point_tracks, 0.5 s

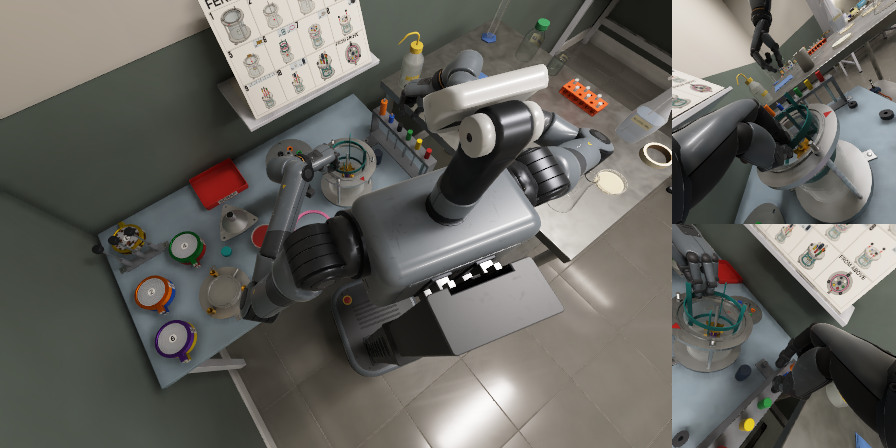R 232 -353 989, -3 44 90, -83 -51 22, 3, tips 17 32 123, 25 61 125, 6 43 74, -13 40 67. L -9 -186 1020, 28 13 95, -67 73 10, 0, tips 17 -41 122, 24 -52 125, 6 -54 123, -14 -43 57. Base. Camera 1043, -2 -40 -92
0: (418.0, 80.2, 0.881)
1: (411.1, 113.9, 0.986)
2: (404.7, 110.7, 0.991)
3: (0.017, 0.032, 0.123)
4: (0.025, 0.061, 0.125)
5: (0.006, 0.043, 0.074)
6: (-0.013, 0.040, 0.067)
10: (320.3, 153.7, 0.906)
11: (330.2, 168.6, 1.021)
12: (334.3, 164.0, 1.019)
13: (0.017, -0.041, 0.122)
14: (0.024, -0.052, 0.125)
15: (0.006, -0.054, 0.123)
16: (-0.014, -0.043, 0.057)
base: (0.000, 0.000, 0.000)

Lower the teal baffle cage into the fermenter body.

0: (372.1, 86.0, 0.866)
1: (371.4, 115.5, 0.978)
2: (365.4, 111.8, 0.983)
3: (0.017, 0.033, 0.123)
5: (0.006, 0.043, 0.075)
10: (320.1, 153.6, 0.905)
11: (330.2, 168.4, 1.020)
12: (334.3, 163.8, 1.018)
13: (0.025, -0.080, 0.098)
14: (0.022, -0.022, 0.108)
15: (0.006, -0.036, 0.112)
16: (-0.013, -0.043, 0.057)
